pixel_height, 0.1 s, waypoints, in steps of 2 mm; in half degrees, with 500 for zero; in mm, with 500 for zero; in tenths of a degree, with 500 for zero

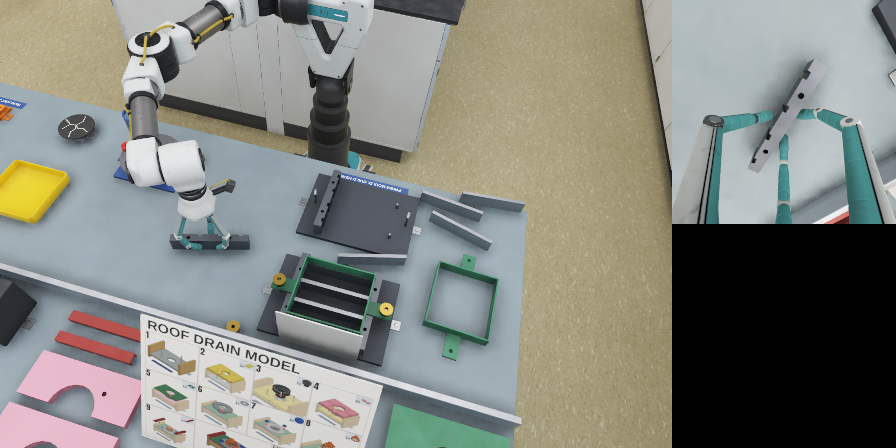R -267 983 608, 0 100 0, 2 0 -100, 39, tips 0 -25 199, 23 13 200, -23 13 199. Base. Camera 1861, 4 83 56, 100 -5 0

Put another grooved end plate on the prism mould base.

R209241439501501500494t500504500i495498500m504497500
